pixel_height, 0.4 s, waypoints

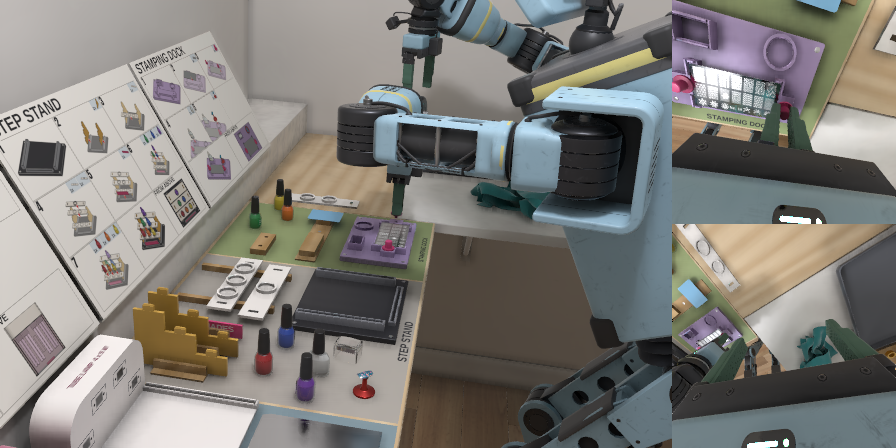R 206 358 1663, 1 100 0, 47 0 88, 110. L 159 565 1425, 0 100 1, 18 -1 98, 12. Base. Camera 622, 2 39 92, 100 -5 0

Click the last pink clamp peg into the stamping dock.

R416085265500500501500 L396208053500500500488 B500500500
